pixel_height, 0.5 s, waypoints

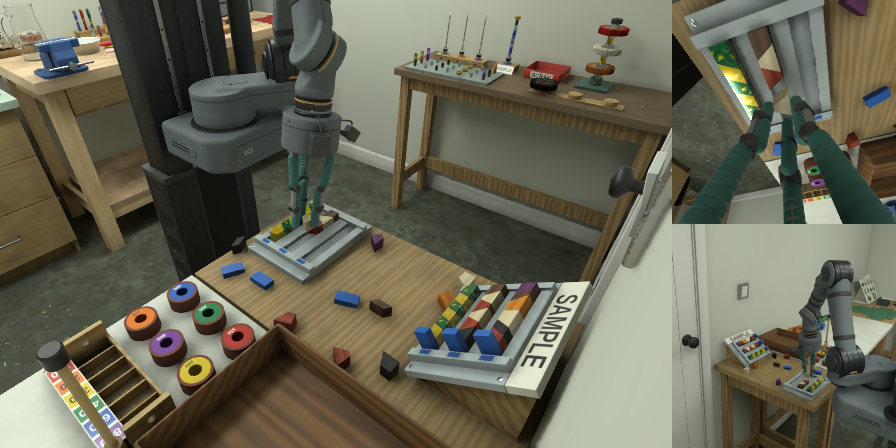R -67 462 647, -12 98 -16, 97 8 -25, 26. Base. Camera 531, -1 59 80, 100 1 0

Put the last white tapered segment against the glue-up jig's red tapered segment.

R304217067500492501495 B500500500
